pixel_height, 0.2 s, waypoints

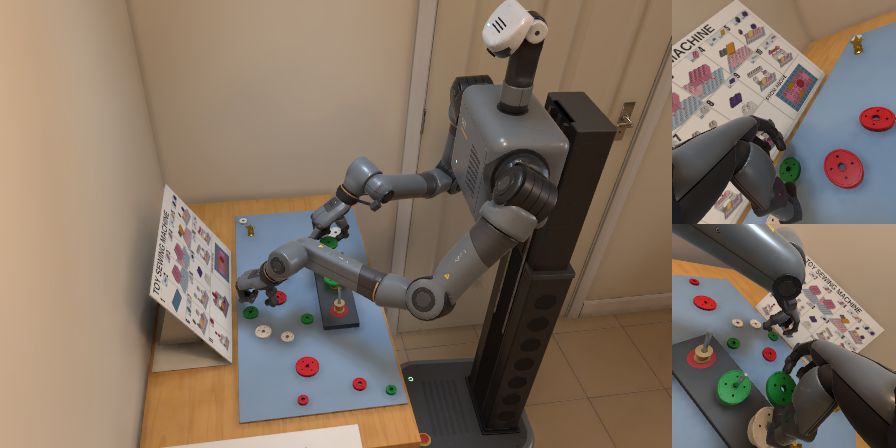R -4 1041 1213, 0 100 1, -92 0 -38, 28, tips 17 16 108, 27 76 109, 6 45 65, -13 42 58. L -188 1128 1076, 1 100 0, 93 -1 -36, 28, tips 17 -16 110, 27 -77 110, 6 -43 73, -13 -40 65. Base. Camera 1181, 1 63 78, 100 -2 0

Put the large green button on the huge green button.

R331250142499498500484t500503499i500495499m500499501r500500500 L248307036500501501497t500499500i500502499m500500497r500499497
